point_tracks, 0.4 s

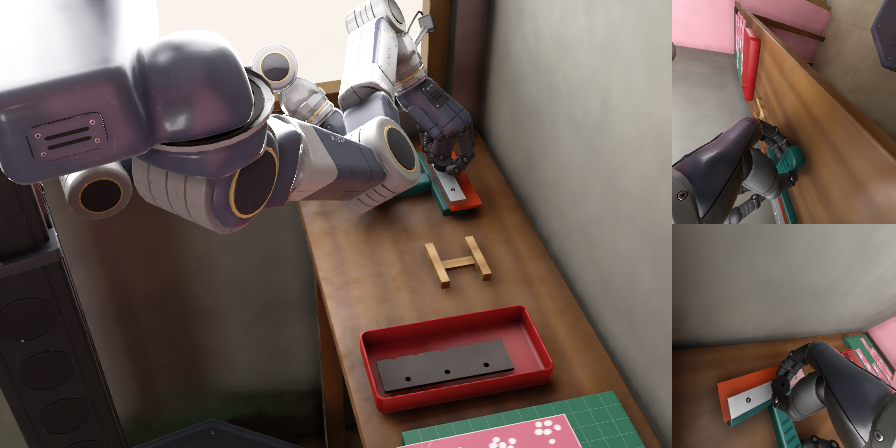R 165 -98 1304, 3 75 66, 82 36 -45, 21, tips 15 29 124, 24 65 125, 6 65 125, -10 42 56, -22 41 51. L 59 -58 1304, 61 38 70, -31 -70 64, 27, tips 15 -25 124, 24 -67 125, 6 -67 125, -10 -43 56, -22 -42 51. Base. Camera 1638, -3 -75 -66
0: (446.3, 92.2, 1.225)
1: (430.6, 154.6, 1.313)
2: (454.1, 163.3, 1.294)
3: (0.015, 0.029, 0.124)
4: (0.024, 0.065, 0.125)
5: (0.006, 0.065, 0.125)
6: (-0.010, 0.042, 0.056)
7: (-0.022, 0.041, 0.051)
10: (325.3, 151.5, 1.220)
11: (368.3, 175.5, 1.319)
12: (378.5, 195.7, 1.289)
13: (0.015, -0.025, 0.124)
14: (0.024, -0.067, 0.125)
15: (0.006, -0.067, 0.125)
16: (-0.010, -0.043, 0.056)
17: (-0.022, -0.042, 0.051)
base: (0.000, 0.000, 0.000)

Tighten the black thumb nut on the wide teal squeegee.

0: (446.0, 91.5, 1.224)
1: (435.3, 155.0, 1.310)
2: (448.7, 161.8, 1.296)
3: (0.017, 0.053, 0.115)
4: (0.022, 0.053, 0.121)
5: (0.005, 0.053, 0.120)
6: (-0.011, 0.042, 0.057)
7: (-0.021, 0.042, 0.051)
10: (325.1, 151.5, 1.220)
11: (369.6, 178.4, 1.315)
12: (376.6, 192.4, 1.294)
13: (0.019, -0.059, 0.111)
14: (0.021, -0.050, 0.120)
15: (0.005, -0.049, 0.118)
17: (-0.021, -0.041, 0.051)
